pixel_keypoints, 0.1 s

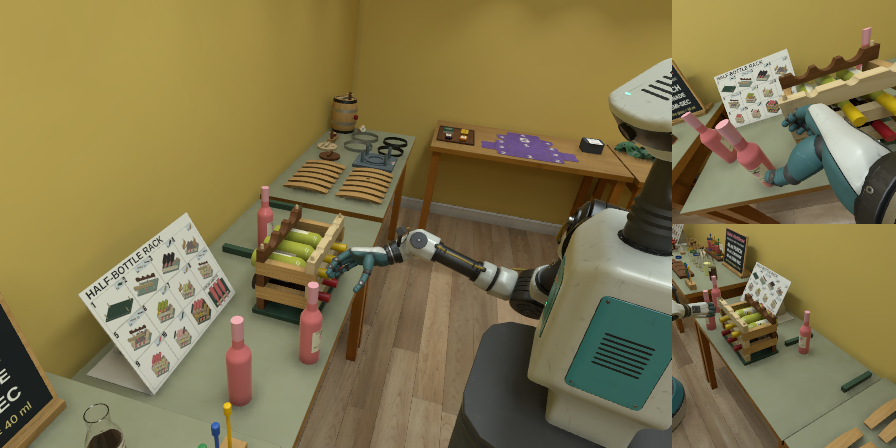R 20 150 1180, -60 74 -30, -77 -42 48, 77, tips 15 1 124, 21 92 125, 4 93 126, -12 93 121, -28 95 107. Base. Camera 902, 7 -87 -48

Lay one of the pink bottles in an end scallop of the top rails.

R530554500514614494491590497t500500500i500500500m500500500r500500501l500499500 B500500500
